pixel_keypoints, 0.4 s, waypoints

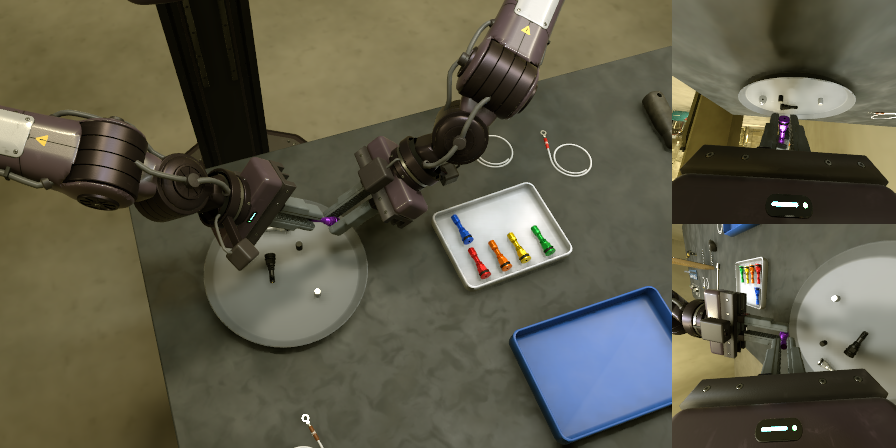R -37 -9 834, 69 14 71, -56 72 40, 9. L 1 -5 866, -73 52 44, 32 83 -46, 15. Base. Camera 824, 1 -48 -88

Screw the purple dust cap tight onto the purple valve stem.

R400465501477489499467486502 L567421500503502504498484496 B500500500
